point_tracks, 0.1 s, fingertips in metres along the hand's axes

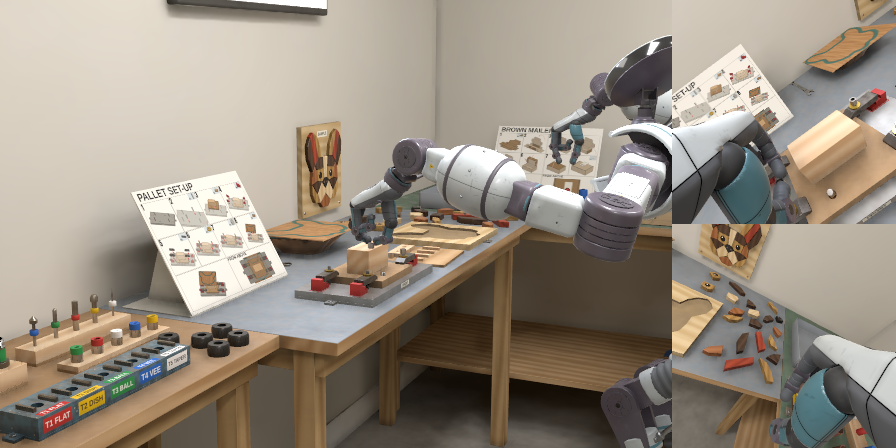R 742 -211 2937, 1 98 18, -75 -11 65, 14, tips 22 34 153, 23 82 155, 8 55 93. L 82 49 2129, -3 98 20, 85 13 -50, 0, tips 24 -43 133, 27 -71 136, 9 -55 79. Base. Camera 555, -1 -98 -18
0: (566.3, 120.2, 2.916)
1: (569.8, 157.9, 2.926)
2: (560.3, 157.2, 2.948)
3 thumb: (0.022, 0.034, 0.153)
4 index: (0.023, 0.082, 0.155)
5 middle: (0.008, 0.055, 0.093)
10: (372.1, 193.5, 2.105)
11: (373.8, 244.7, 2.124)
12: (366.3, 243.5, 2.134)
13 thumb: (0.024, -0.043, 0.133)
14 index: (0.027, -0.071, 0.136)
15 middle: (0.009, -0.055, 0.079)
base: (0.000, 0.000, 0.000)

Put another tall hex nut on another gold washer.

0: (566.1, 120.1, 2.916)
1: (569.6, 157.8, 2.926)
2: (560.0, 157.2, 2.949)
4 index: (0.023, 0.082, 0.154)
5 middle: (0.008, 0.055, 0.092)
10: (369.5, 208.0, 2.089)
11: (370.9, 259.5, 2.108)
12: (363.0, 258.3, 2.117)
13 thumb: (0.025, -0.049, 0.131)
14 index: (0.028, -0.066, 0.133)
